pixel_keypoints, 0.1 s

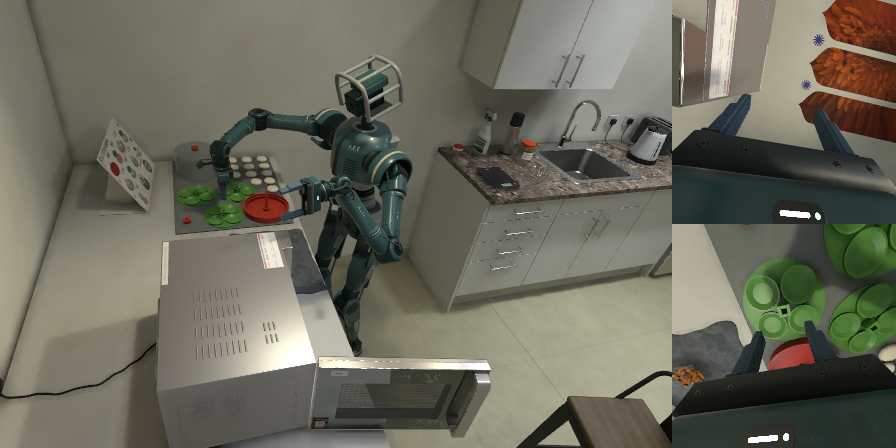R -479 -131 1835, -10 80 60, -31 -60 74, 56. L -159 -59 1323, -83 32 -45, 3 -79 -62, 88. Base. Camera 2056, 11 -80 -59

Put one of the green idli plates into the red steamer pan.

R386420503387463503385448503 L481453500 B500500500
